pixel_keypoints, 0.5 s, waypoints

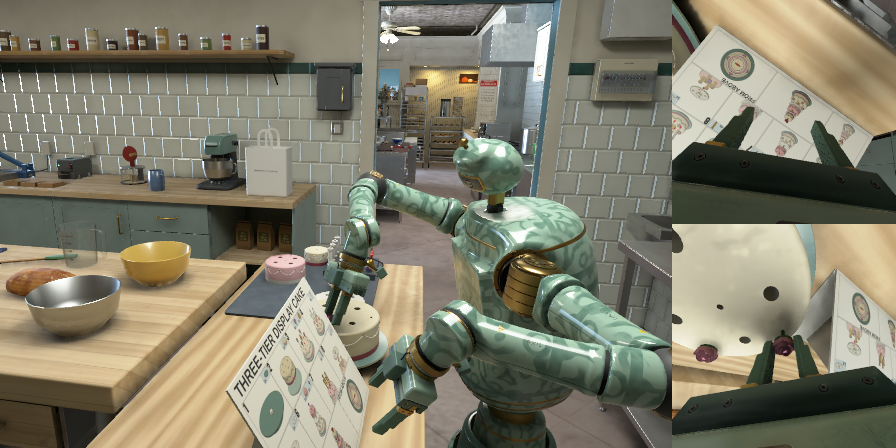R -8 218 1106, -33 94 3, 56 22 -80, 27. L 73 307 808, -52 71 49, 1 57 -82, 80. Base. Camera 637, 1 -97 -26

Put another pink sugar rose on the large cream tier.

R512574503493643494498648513 B500500500
